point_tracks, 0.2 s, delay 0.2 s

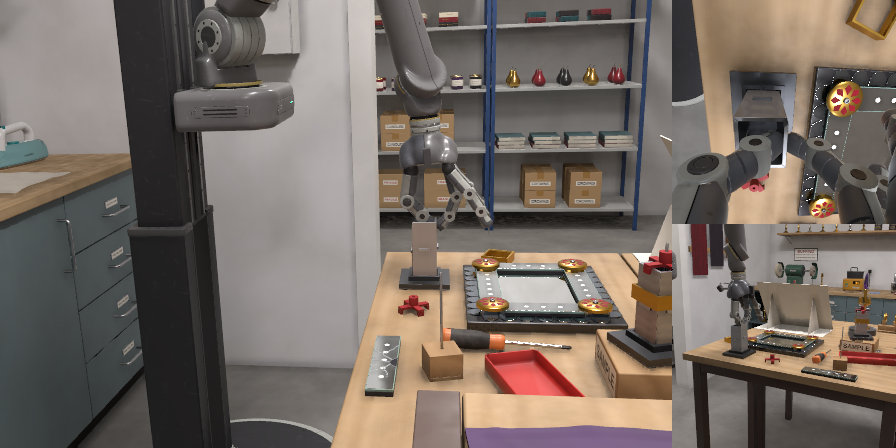R 197 -8 1431, 13 97 21, 98 -10 -17, 0, tips 0 -12 175, 30 99 175, 0 9 178, -30 99 175. Camera 485, -4 -97 -25
0: (427.7, 159.4, 1.405)
1: (429.0, 219.3, 1.433)
2: (439.1, 218.3, 1.429)
3: (0.000, -0.012, 0.175)
4: (0.030, 0.099, 0.175)
5: (0.000, 0.009, 0.178)
6: (-0.030, 0.099, 0.175)

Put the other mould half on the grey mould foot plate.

0: (427.4, 164.1, 1.409)
1: (428.7, 223.8, 1.436)
2: (438.7, 222.9, 1.432)
3: (0.000, 0.006, 0.167)
5: (0.000, -0.018, 0.163)
